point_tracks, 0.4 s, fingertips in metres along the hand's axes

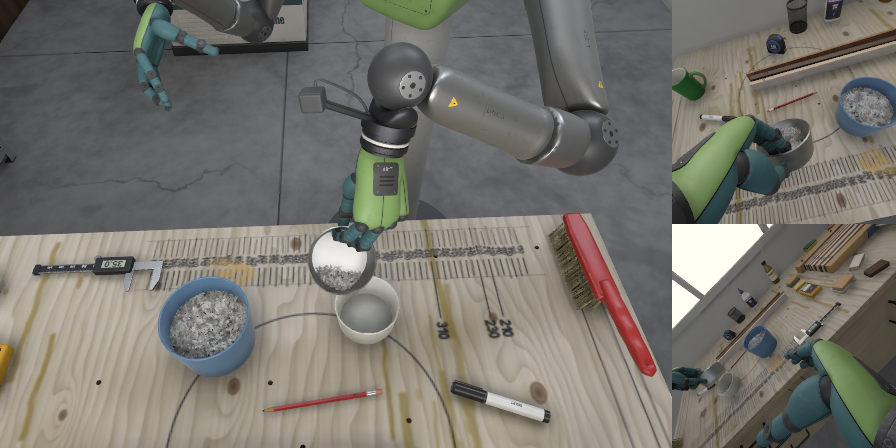R -249 -252 775, 77 64 -2, -63 75 -19, 96, tips 15 -12 123, 21 106 124, 4 106 125, -13 107 122, -28 104 102. L 9 3 651, -36 37 86, -19 -93 32, 0, tips 12 -44 121, 24 -55 123, 5 -57 124, -10 -43 56, -22 -42 51. Camera 696, -3 -59 -81
0: (132.8, 27.7, 0.778)
1: (210.5, 49.6, 0.787)
2: (162.3, 97.1, 0.764)
3 thumb: (0.015, -0.012, 0.123)
4 index: (0.021, 0.106, 0.124)
5 middle: (0.004, 0.106, 0.125)
6 ring: (-0.013, 0.107, 0.122)
7 little: (-0.028, 0.104, 0.102)
10: (378.7, 188.2, 0.548)
11: (339.9, 218.6, 0.654)
12: (342.6, 231.8, 0.648)
13 thumb: (0.012, -0.044, 0.121)
14 index: (0.024, -0.055, 0.123)
15 middle: (0.005, -0.057, 0.124)
16 ring: (-0.010, -0.043, 0.056)
17 little: (-0.022, -0.042, 0.051)

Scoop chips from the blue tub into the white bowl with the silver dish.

0: (132.7, 27.7, 0.778)
1: (210.5, 49.7, 0.786)
2: (162.3, 97.1, 0.764)
10: (398.3, 203.5, 0.552)
11: (352.8, 219.6, 0.660)
12: (355.6, 233.2, 0.657)
13 thumb: (0.020, -0.070, 0.107)
14 index: (0.020, -0.039, 0.116)
15 middle: (0.005, -0.037, 0.112)
17 little: (-0.021, -0.041, 0.052)
